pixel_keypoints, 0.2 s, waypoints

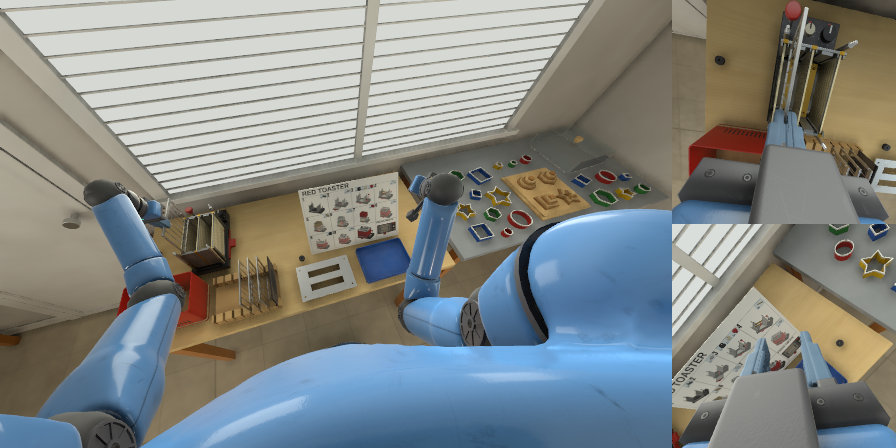R 274 -113 734, 11 -15 98, 92 40 -5, 40. L -590 1 771, -6 33 94, 96 -22 14, 3. Base. Camera 914, 0 -56 -83

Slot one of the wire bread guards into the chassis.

R593447500 L307486528335504523331505525 B500500500
